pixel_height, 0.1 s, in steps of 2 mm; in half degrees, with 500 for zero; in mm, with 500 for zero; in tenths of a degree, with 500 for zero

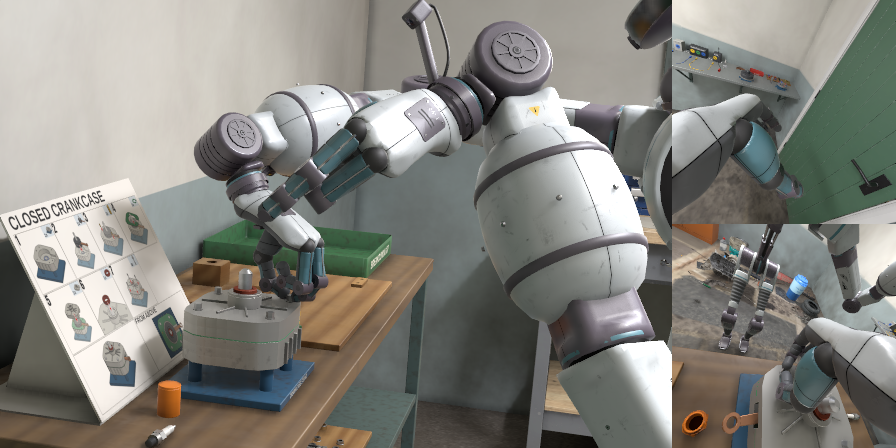R -46 397 1572, 0 100 2, 80 1 -59, 0, tips 24 45 133, 27 71 136, 9 55 92. L -34 148 998, -78 61 14, 14 -4 99, 68, tips 21 2 153, 21 -118 155, 9 -54 93. Base. Camera 1380, 1 17 99, 100 -7 0

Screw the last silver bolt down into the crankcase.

R287300491498560501500t502513493i503483491m500499497 L289193616500500500499t500499500i500500500m500500500
